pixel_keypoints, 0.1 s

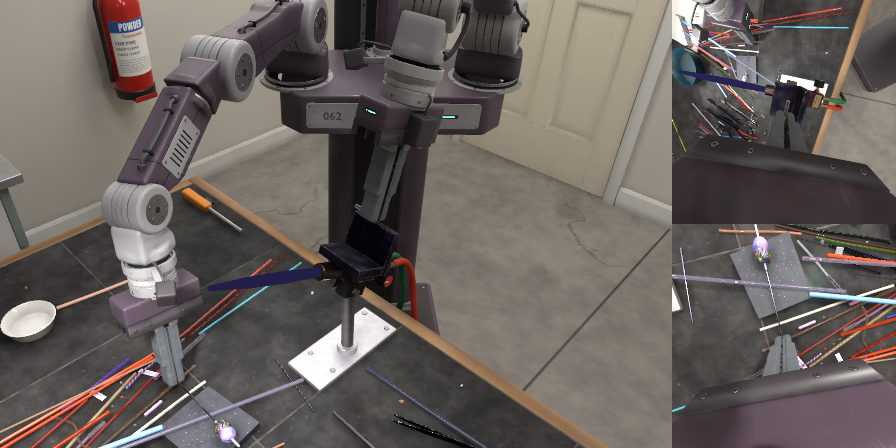R -237 217 840, 6 92 40, -73 31 -61, 1. L 49 -19 745, -23 89 39, 70 -13 71, 4. Camera 693, 1 -81 -59

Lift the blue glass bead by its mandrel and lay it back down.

R322615500343717499332725502 L562343500542475498532478502
